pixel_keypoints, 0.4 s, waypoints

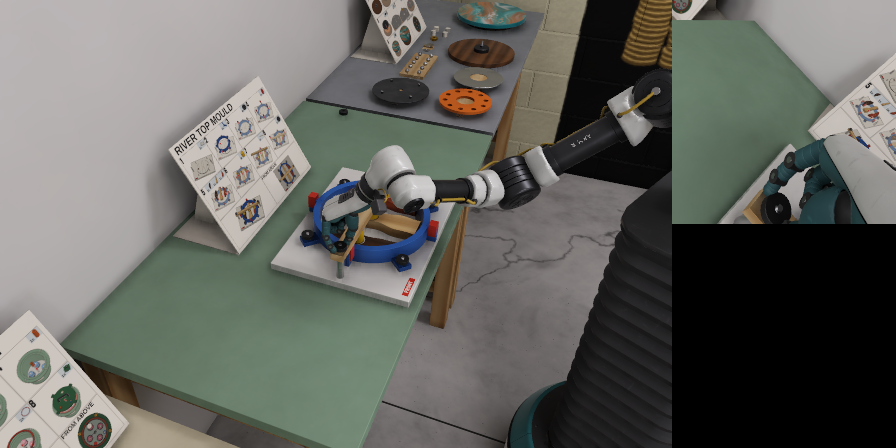R 9 43 1333, 1 79 61, -99 -7 11, 2, tips 1 35 124, 30 59 125, 6 44 70, -10 42 62, -22 41 56. Base. Camera 970, -1 -79 -61

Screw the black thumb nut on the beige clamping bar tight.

R503461500507528501500527500t513506498i491492496m500500499r500500500l500500500 B500500500
